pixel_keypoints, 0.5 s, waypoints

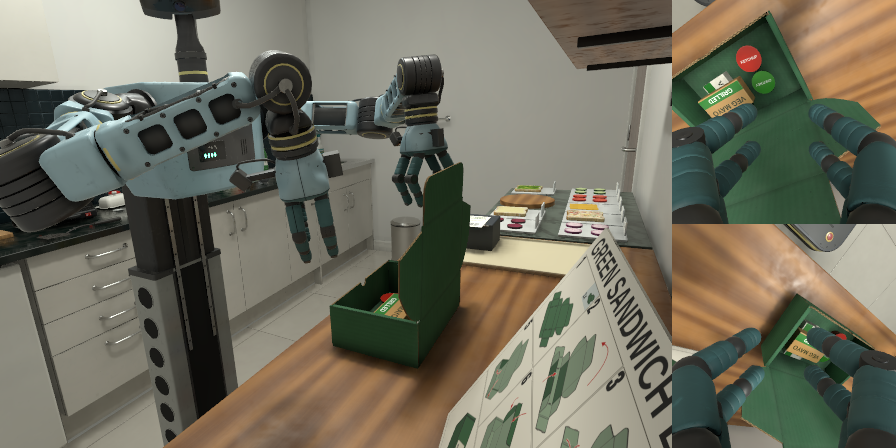R -26 24 586, 18 86 47, -9 -46 88, 36, tips 19 -26 131, 19 26 131, -19 26 131, -19 -26 131. L 172 -53 786, 11 98 19, 87 -19 46, 41, tips 19 27 131, 19 -29 131, -19 -29 131, -19 31 131. Base. Camera 1247, -6 -97 -25

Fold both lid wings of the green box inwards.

R533372485548510472525494460i500500500m500500500r500500500 L621349511634443495605444539t500498500i500503500m500503500r500495500 B500500500
